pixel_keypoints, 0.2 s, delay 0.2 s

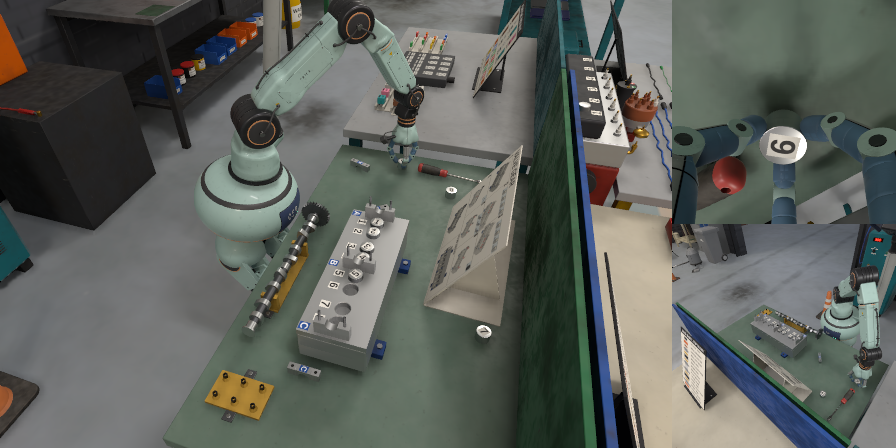R 237 -223 1624, 2 75 66, -2 -66 76, 30, tips 0 -23 146, 19 11 146, -20 12 146. Base. Camera 945, -2 -75 -66

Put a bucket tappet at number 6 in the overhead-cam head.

R567348454564400459563391453t500509497i488494495m513492494 B500500500
